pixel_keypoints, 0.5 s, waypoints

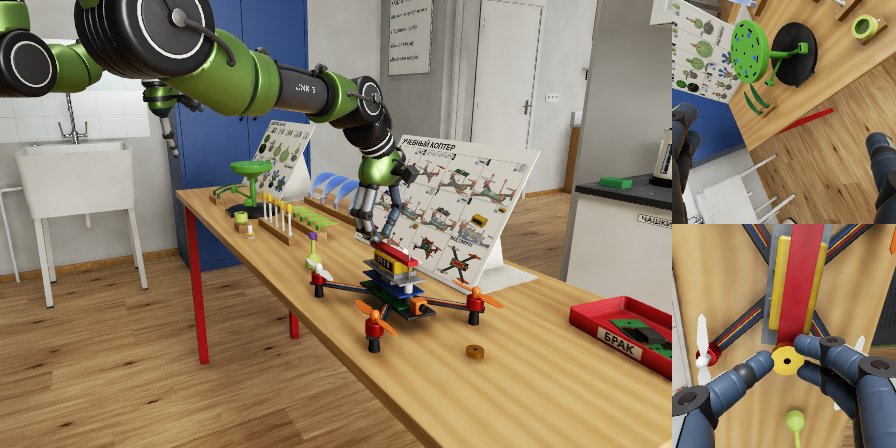R 79 14 817, -1 97 26, -78 15 -61, 15, tips 0 -16 145, 12 16 146, -12 16 146. L -389 -246 1174, 22 48 85, -21 87 -44, 126, tips 0 75 145, 12 -74 147, -12 -74 147. Base. Camera 1148, -1 -96 -27

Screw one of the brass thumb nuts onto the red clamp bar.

R545412495547512481536510516t500509497i500493498m500493498 L325307500340391500360325500 B500500500
